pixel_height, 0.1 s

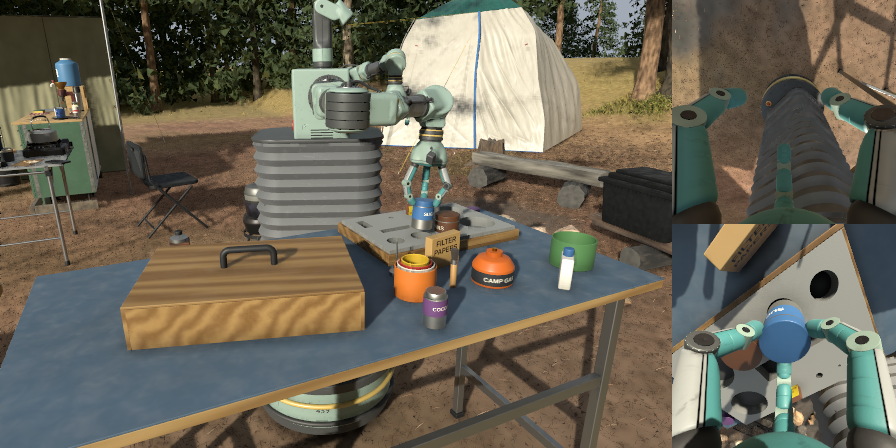R 222 329 1170, -7 99 -9, -79 0 62, 48, tips 0 -32 146, 29 16 146, -26 15 146. L 236 221 1981, 0 100 0, 96 0 -28, 85, tips 0 51 147, 44 -26 146, -44 -25 147. Base. Camera 462, -1 32 95, 100 2 0

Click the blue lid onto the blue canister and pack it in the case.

R423200130500500500485t500518493i475487489m523487489 L393121240500500500501t500500500i500500500m500500500 B500500500
